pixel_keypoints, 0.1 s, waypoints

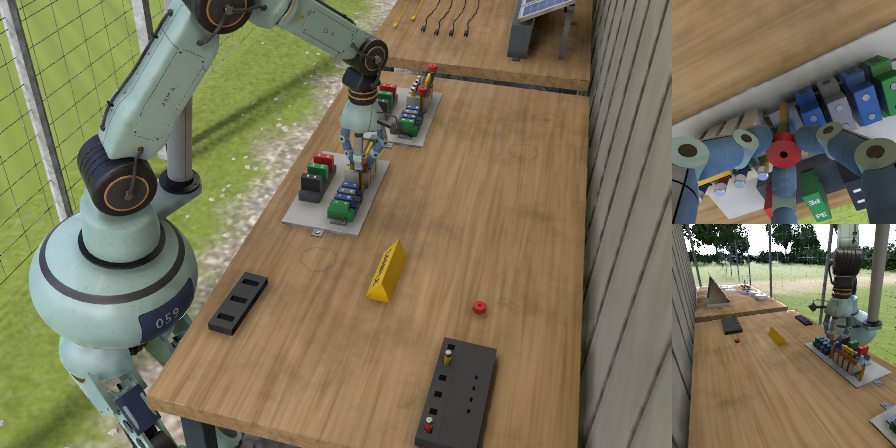R 55 -136 1571, 0 80 60, -95 20 -25, 19, tips 0 -18 146, 15 9 146, -16 9 146. Base. Camera 935, 0 -80 -60

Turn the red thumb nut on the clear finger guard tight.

R525332500530405496519405504t500509496i489495495m511493495 B499500500
